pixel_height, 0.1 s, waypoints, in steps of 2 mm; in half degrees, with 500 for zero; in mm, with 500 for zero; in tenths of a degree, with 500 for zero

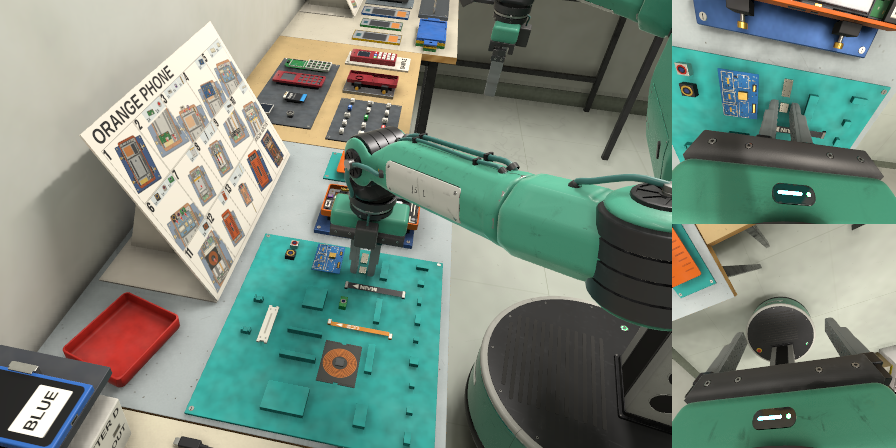R 353 447 1027, 0 100 0, 34 0 94, 110. L 77 589 602, -1 100 0, 98 1 -19, 17. Base. Camera 1406, 4 64 77, 100 -6 0

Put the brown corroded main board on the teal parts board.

R493077479500500500500 L363260414500499499500 B500500500
